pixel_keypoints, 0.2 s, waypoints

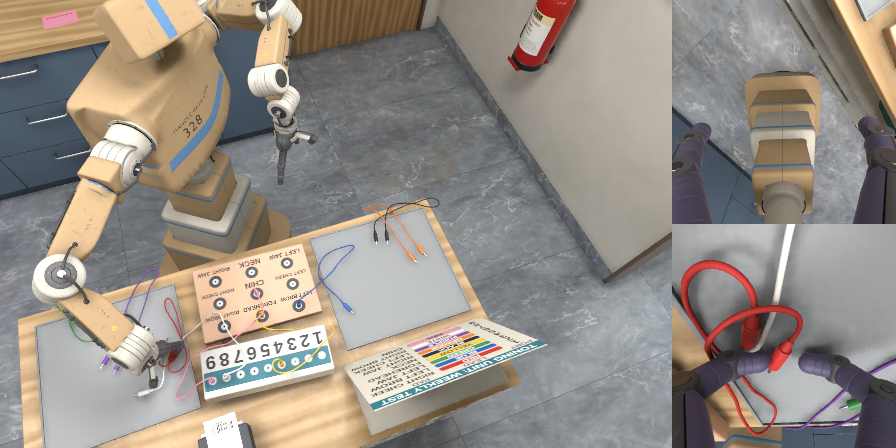R -468 332 1283, -9 16 98, -98 14 -11, 22, tips 0 -20 130, 0 19 131. L -137 -186 1375, -4 48 88, -26 84 -47, 126, tips 0 75 146, 0 -74 147. Base. Camera 1310, 3 -48 -88

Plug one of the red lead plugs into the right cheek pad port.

R313688503332680502319683503t500500500i500500500 L450363500444433500460374500 B500500500
